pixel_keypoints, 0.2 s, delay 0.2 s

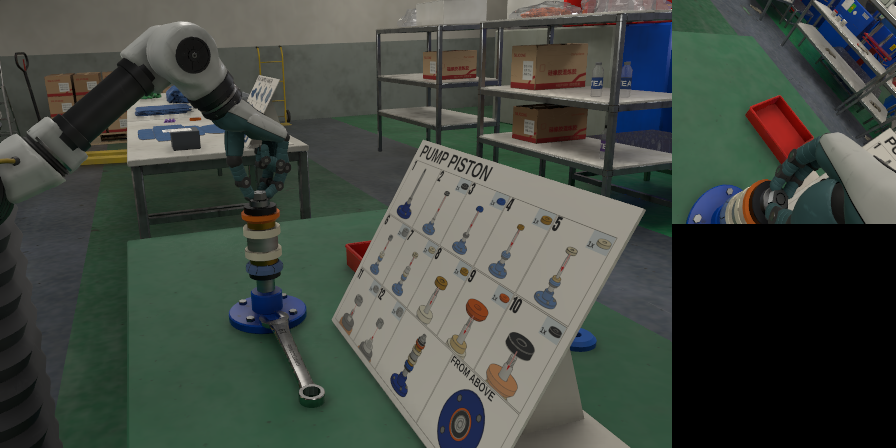R -114 -50 902, 3 96 27, 77 -20 60, 11, tips 17 34 124, 24 59 124, 6 61 125, -9 40 59, -21 40 54. Base. Camera 1209, -4 -96 -29

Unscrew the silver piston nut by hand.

R416324499421450500422445501t498508497i499499499m500496499r500501498l500501498 B500500500
